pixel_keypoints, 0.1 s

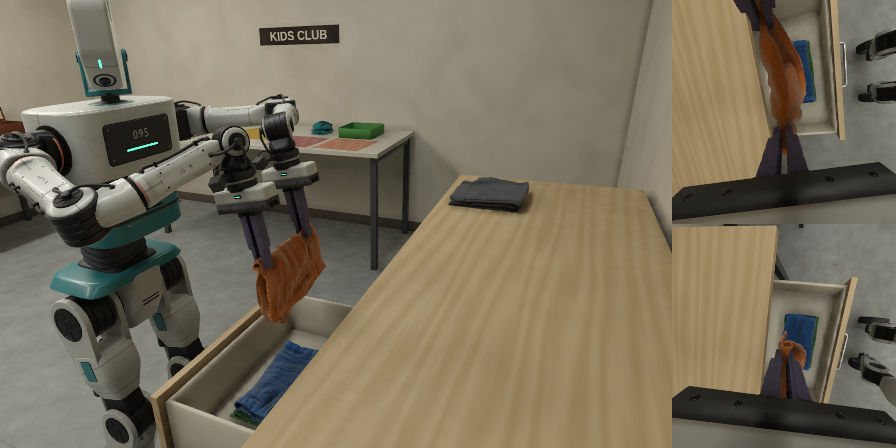R -153 81 998, 22 94 27, -87 6 49, 8. L -78 19 1151, 22 94 27, -87 6 48, 9. Base. Camera 1436, -3 -93 -36

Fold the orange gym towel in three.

R410464489429545492420545489 L454430490461502490468501493 B500500500
